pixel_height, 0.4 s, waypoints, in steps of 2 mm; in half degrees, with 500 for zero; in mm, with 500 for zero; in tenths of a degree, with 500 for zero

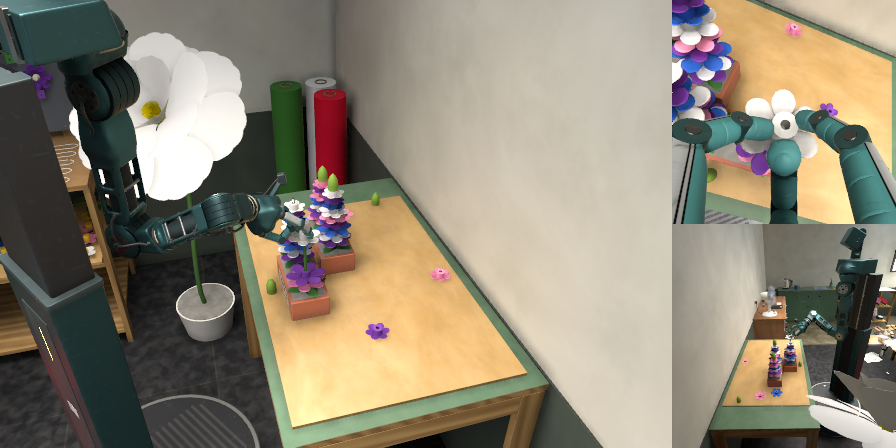R -91 743 1084, 70 68 24, 17 16 -97, 24, tips 0 -19 143, 18 10 157, 19 -11 99. Base. Camera 1731, -1 55 84, 100 1 0

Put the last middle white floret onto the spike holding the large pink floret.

R301248474498500497485t500501499i495498498m500500500 B500500500
